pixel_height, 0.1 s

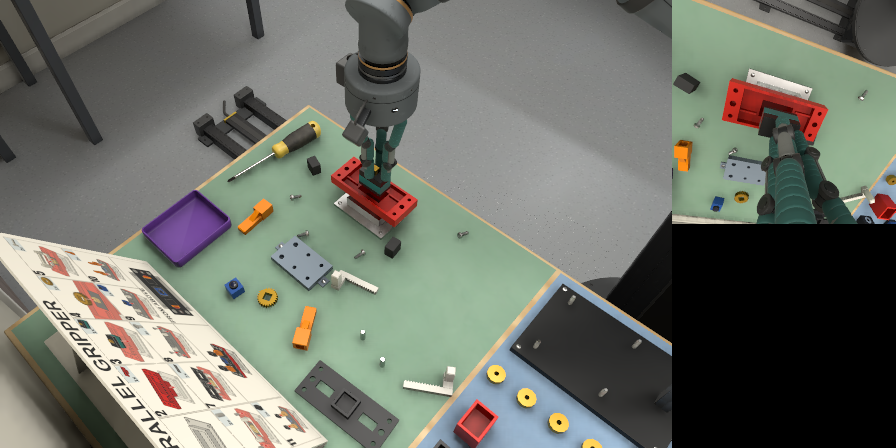R 44 696 593, 0 100 -2, 95 0 30, 15. Base. Camera 809, -3 82 57, 100 3 0

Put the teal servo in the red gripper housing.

R377170105500500501494
